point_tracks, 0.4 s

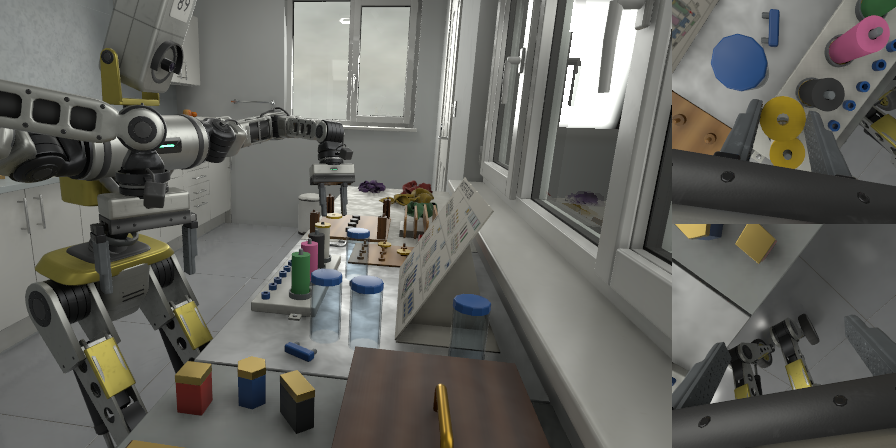R -271 73 664, -3 97 24, -72 14 -68, 110. L -5 -32 1178, 5 99 -10, -97 3 -24, 42. Base. Camera 420, 3 -97 -24
0: (143.7, 192.1, 0.635)
1: (191.2, 264.1, 0.708)
2: (101.8, 283.7, 0.620)
10: (330.6, 164.9, 1.190)
11: (321.4, 210.7, 1.171)
12: (344.5, 210.2, 1.186)
base: (0.000, 0.000, 0.000)

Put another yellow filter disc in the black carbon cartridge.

0: (143.8, 192.1, 0.635)
1: (191.3, 264.1, 0.708)
2: (101.9, 283.8, 0.620)
10: (315.6, 168.1, 1.152)
11: (305.4, 215.1, 1.137)
12: (326.0, 215.3, 1.143)
